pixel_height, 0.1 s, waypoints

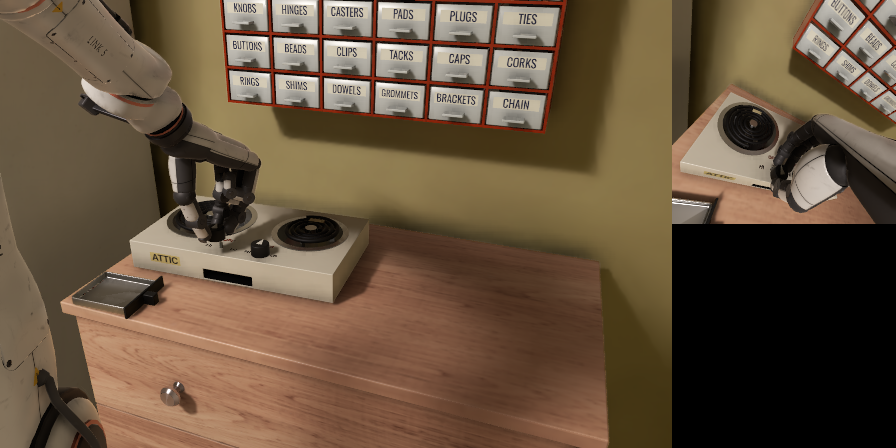R -194 398 826, -1 100 0, 58 0 82, 19, tips 21 47 176, 35 87 178, 9 88 177, -15 61 79, -31 59 72. Base. Camera 505, 0 43 90, 100 0 0

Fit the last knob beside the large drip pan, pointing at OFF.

R216222105500521499485t502526490i497486495m500488495r500501500l501499501 B500500500
